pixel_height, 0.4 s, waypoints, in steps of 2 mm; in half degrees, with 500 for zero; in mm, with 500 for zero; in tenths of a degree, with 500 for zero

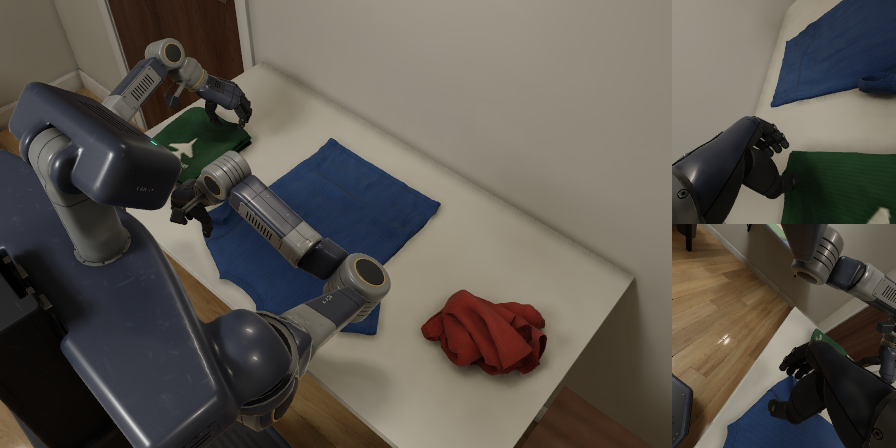R -289 975 809, 0 100 0, -79 0 61, 46, tips 15 16 125, 21 77 126, 4 78 126, -13 78 122, -28 80 109. L -263 1005 1165, 1 99 17, -100 0 6, 40, tips 15 -20 125, 21 -74 125, 4 -74 125, -13 -75 122, -28 -76 110. Base. Camera 1897, 0 77 64, 100 0 0

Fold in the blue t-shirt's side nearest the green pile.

R195224461500500500499t500500500i500500500m500500500r500500500l500500499 L228122446500500500501t500500499i500500500m500500500r500500500l500500500 B490539438
